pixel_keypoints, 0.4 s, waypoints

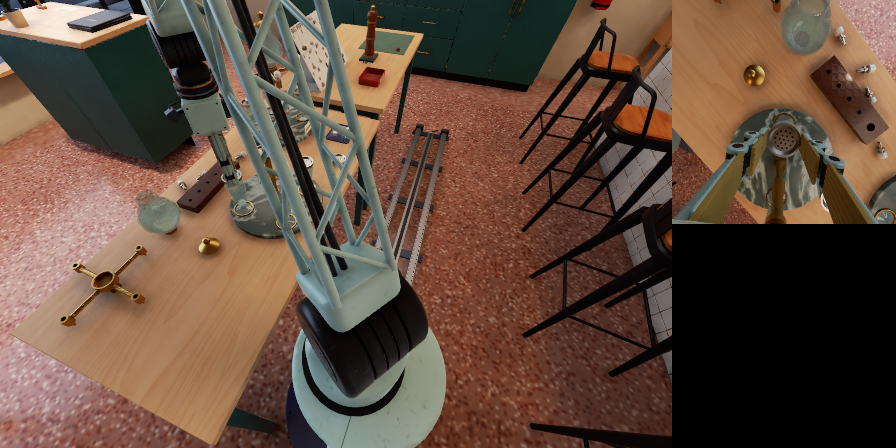R -314 -154 820, 0 63 78, -37 -72 58, 58. Base. Camera 727, 0 -62 -78

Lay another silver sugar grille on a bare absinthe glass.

R381374512397436514393415507 B500500500
